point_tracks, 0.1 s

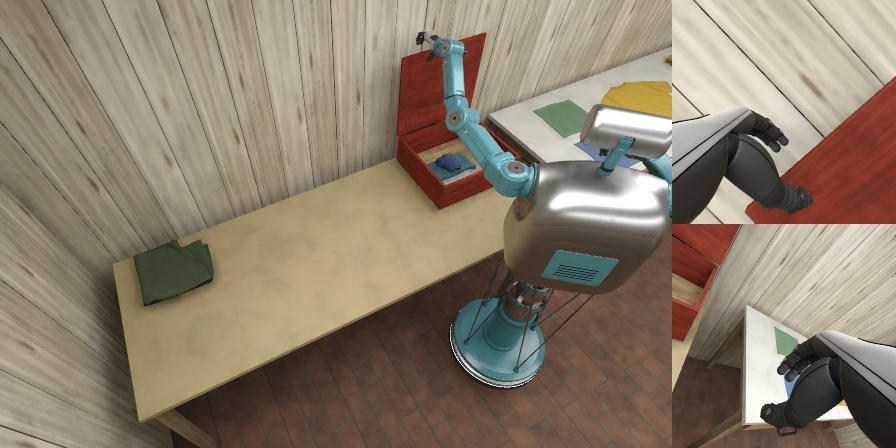R 1079 -260 1642, 5 48 88, 10 -88 47, 44, tips 15 17 124, 21 76 125, 4 77 125. L 373 -734 1732, -19 12 97, 36 93 -4, 64, tips 15 -7 124, 21 -86 125, 4 -87 125. Base. Camera 2299, -4 -62 -78
0: (620.9, 138.5, 1.536)
1: (605.8, 164.7, 1.626)
2: (602.3, 151.9, 1.657)
3: (0.015, 0.017, 0.124)
4: (0.021, 0.076, 0.125)
5: (0.004, 0.077, 0.125)
10: (435.5, 33.4, 1.615)
11: (426.9, 58.7, 1.730)
12: (419.5, 40.5, 1.734)
13: (0.015, -0.007, 0.124)
14: (0.021, -0.086, 0.125)
15: (0.004, -0.087, 0.125)
base: (0.000, 0.000, 0.000)

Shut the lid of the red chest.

0: (620.9, 138.5, 1.536)
1: (605.7, 164.7, 1.626)
2: (602.3, 151.9, 1.657)
10: (434.8, 32.9, 1.619)
11: (426.1, 58.0, 1.734)
12: (418.7, 39.7, 1.737)
